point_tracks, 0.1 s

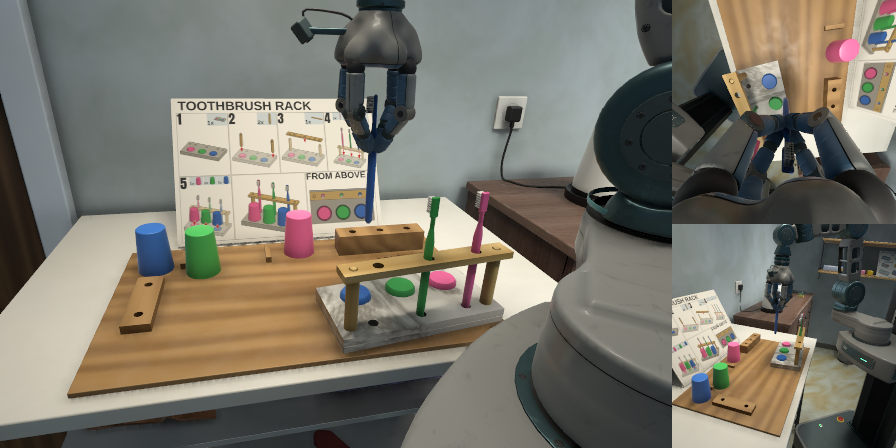R 50 -118 589, -3 91 41, 63 -30 72, 5, tips 0 -8 158, 12 0 157, 0 15 157, -11 0 158. Base. Camera 1147, 3 -92 -40
0: (377.2, 43.9, 0.540)
1: (366.2, 139.1, 0.580)
2: (376.3, 136.4, 0.598)
3: (0.000, -0.008, 0.158)
4: (0.012, 0.000, 0.157)
5: (0.000, 0.015, 0.157)
6: (-0.011, 0.000, 0.158)
base: (0.000, 0.000, 0.000)

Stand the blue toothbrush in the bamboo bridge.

0: (381.5, 39.9, 0.507)
1: (368.7, 140.4, 0.551)
2: (381.4, 139.0, 0.561)
3: (0.000, 0.006, 0.150)
4: (-0.004, 0.000, 0.148)
5: (0.000, -0.004, 0.147)
6: (0.008, 0.000, 0.146)
